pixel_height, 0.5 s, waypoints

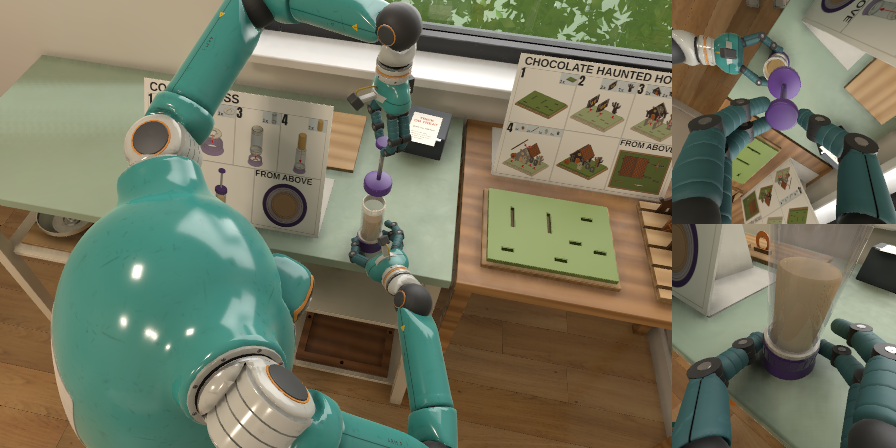R 97 928 706, -30 33 89, 92 -16 37, 57, tips 0 -28 147, 12 54 146, -12 40 147. L 110 665 740, 1 100 0, -42 0 91, 24, tips 0 20 145, 12 -21 146, -12 -20 146. Base. Camera 954, 2 78 63, 100 -3 0

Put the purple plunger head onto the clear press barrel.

R367237026500500500485t500516495i500500500m500477496 L382149279499485500485t500474488i500523491m500521491 B500500500
